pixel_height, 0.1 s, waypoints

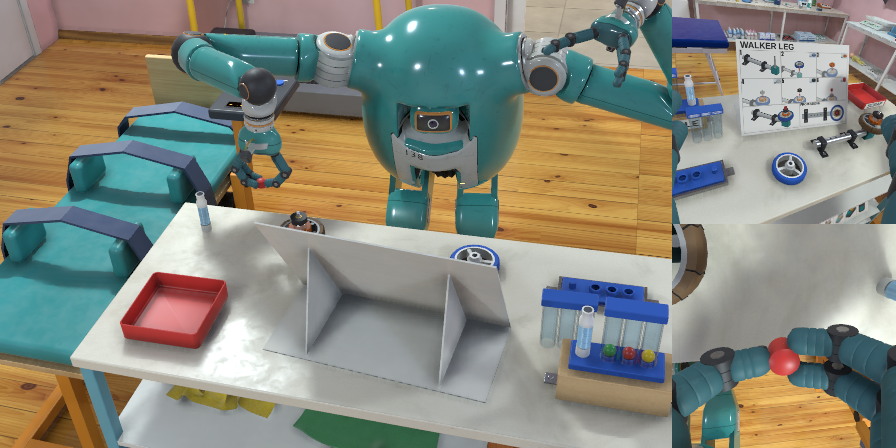R -232 996 1515, -10 99 3, -96 -10 27, 8, tips 0 -16 130, 12 10 131, -12 9 131. L 411 753 1495, -67 19 -72, -74 -11 66, 126, tips 0 75 145, 12 -74 147, -12 -74 147. Base. Camera 1128, -4 59 81, 100 8 0

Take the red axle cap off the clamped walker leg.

R256187116500500500492t500515491i500487492m500488492 L583061374500500500500 B500500500
